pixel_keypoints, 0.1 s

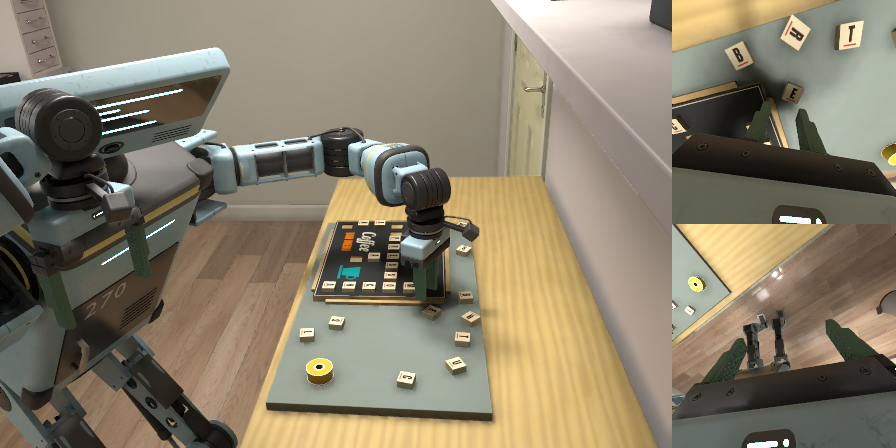R -278 81 726, 7 90 44, -47 42 -78, 110. L 176 126 1169, 7 91 42, -58 38 -72, 36. Base. Camera 1505, -7 -90 -44

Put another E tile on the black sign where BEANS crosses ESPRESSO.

R245463501 L593523490584616491602596491 B500500500
